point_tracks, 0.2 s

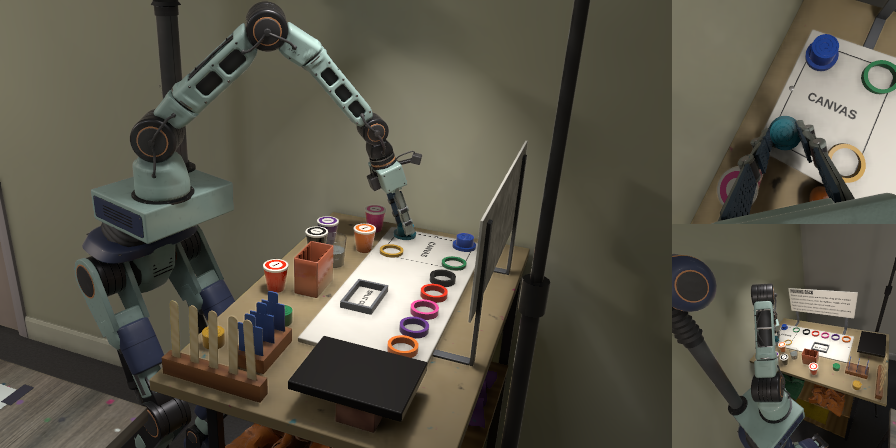R 179 -4 1780, 32 82 48, 29 40 -87, 42. Base. Camera 775, 2 -91 -41
0: (390.2, 183.1, 1.722)
1: (398.6, 217.0, 1.807)
2: (407.6, 226.4, 1.753)
base: (0.000, 0.000, 0.000)

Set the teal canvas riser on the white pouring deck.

0: (390.1, 183.4, 1.722)
1: (396.9, 215.6, 1.817)
2: (409.3, 228.5, 1.743)
